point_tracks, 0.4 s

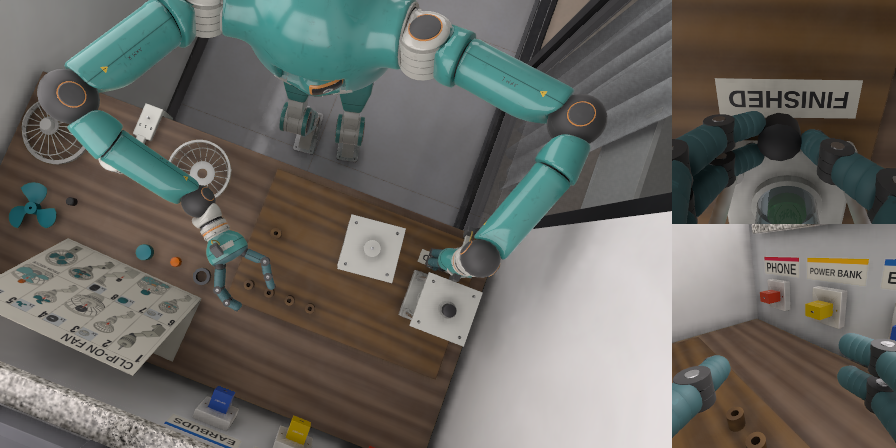R -183 152 902, 50 86 1, -86 50 -5, 69, tips 0 -44 145, 12 43 147, -12 43 146. L 269 104 1011, -2 16 99, 92 39 -4, 22, tips 0 19 146, 12 -20 147, -12 -20 146. Base. Camera 1086, 0 -7 -100
0: (223.9, 245.1, 0.900)
1: (269.2, 282.0, 0.904)
2: (233.8, 302.7, 0.900)
3: (0.000, -0.044, 0.145)
4: (0.012, 0.043, 0.147)
5: (-0.012, 0.043, 0.146)
10: (459.8, 261.8, 0.892)
11: (452.0, 268.5, 1.010)
12: (436.2, 261.9, 1.012)
13: (0.000, 0.019, 0.146)
14: (0.012, -0.020, 0.147)
15: (-0.012, -0.020, 0.146)
base: (0.000, 0.000, 0.000)

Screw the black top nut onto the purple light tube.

0: (223.9, 245.1, 0.901)
1: (269.3, 281.8, 0.904)
2: (233.8, 302.7, 0.900)
3: (0.000, -0.043, 0.145)
4: (0.012, 0.043, 0.146)
10: (453.6, 250.6, 0.810)
11: (444.0, 256.9, 0.928)
12: (432.2, 254.4, 0.929)
13: (0.000, 0.015, 0.145)
14: (0.012, -0.016, 0.146)
15: (-0.012, -0.018, 0.146)
